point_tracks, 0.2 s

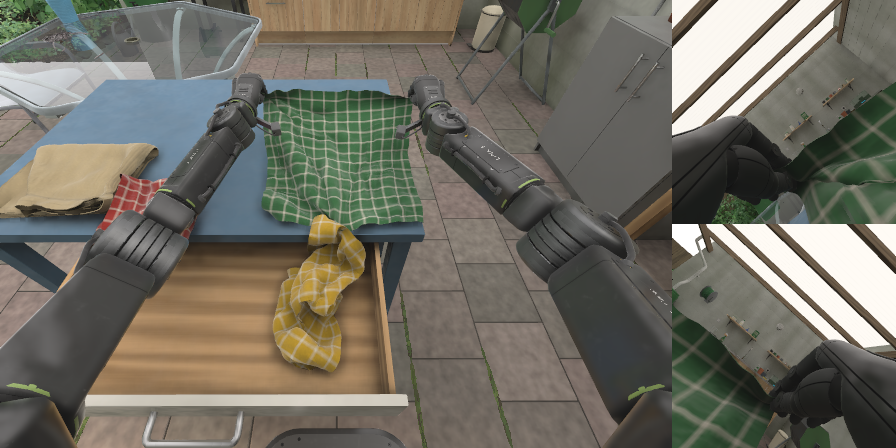R 187 -309 714, -5 -23 97, -4 -97 -23, 0, tips 12 39 105, 18 44 106, 4 38 105, -10 39 103, -23 40 92. L -180 -316 721, 4 -23 97, -3 97 23, 0, tips 10 -37 105, 19 -41 105, 3 -43 106, -10 -38 102, -23 -40 92. Base. Head 0 50. Camera 1263, 0 -64 -77
0: (429.8, 84.6, 0.598)
1: (411.7, 100.2, 0.717)
2: (411.9, 91.3, 0.712)
3: (0.012, 0.039, 0.105)
4: (0.018, 0.044, 0.106)
5: (0.004, 0.038, 0.105)
6: (-0.010, 0.039, 0.103)
7: (-0.023, 0.040, 0.092)
10: (244.9, 82.3, 0.604)
11: (261.8, 98.3, 0.723)
12: (261.6, 89.5, 0.719)
13: (0.010, -0.037, 0.105)
14: (0.019, -0.041, 0.105)
15: (0.003, -0.043, 0.106)
16: (-0.010, -0.038, 0.102)
17: (-0.023, -0.040, 0.092)
base: (0.000, 0.000, 0.000)
head: (0.000, 0.871)

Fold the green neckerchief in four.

0: (429.8, 87.7, 0.590)
1: (411.6, 103.0, 0.709)
2: (411.8, 94.1, 0.705)
3: (0.015, 0.055, 0.098)
4: (0.017, 0.032, 0.101)
5: (0.004, 0.034, 0.103)
10: (242.8, 85.5, 0.597)
11: (260.2, 101.2, 0.716)
12: (259.9, 92.4, 0.711)
13: (0.014, -0.053, 0.098)
14: (0.016, -0.031, 0.101)
15: (0.003, -0.037, 0.103)
16: (-0.010, -0.039, 0.102)
17: (-0.023, -0.040, 0.091)
base: (0.009, -0.002, 0.000)
head: (-0.003, 0.871)
